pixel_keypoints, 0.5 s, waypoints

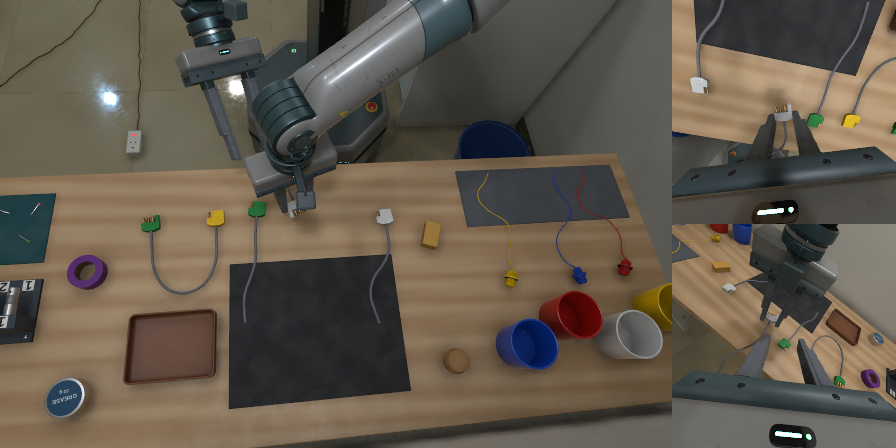R -147 -132 685, 25 90 35, -79 40 -47, 50. L -77 -42 722, -8 33 94, -91 36 -20, 31. Camera 1513, 8 -36 -93

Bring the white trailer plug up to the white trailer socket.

R418294521461390484423408508 L456436556453480552463474543
